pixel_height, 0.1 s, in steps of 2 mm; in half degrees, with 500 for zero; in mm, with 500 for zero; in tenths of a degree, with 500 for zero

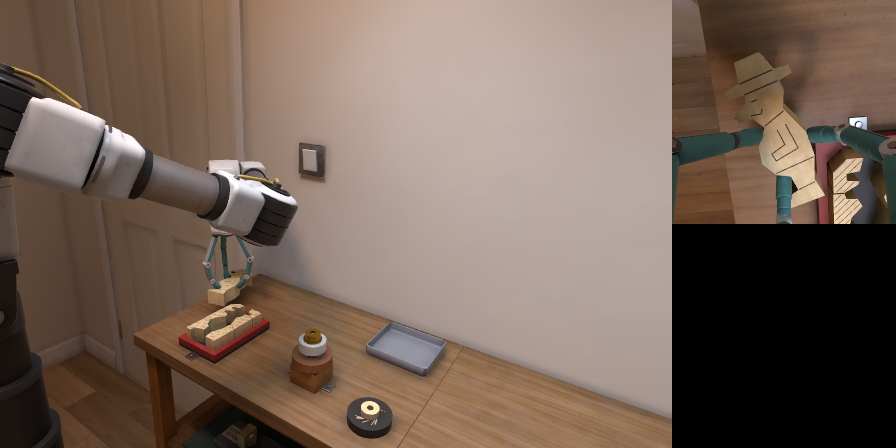R -267 519 1037, 1 100 1, 37 0 -93, 44, tips 0 -28 198, 25 15 199, -25 14 199. Base. Camera 1394, 1 31 95, 100 -4 0

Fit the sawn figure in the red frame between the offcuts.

R222288449500520501485t500517496i476486492m524486491 B500500500
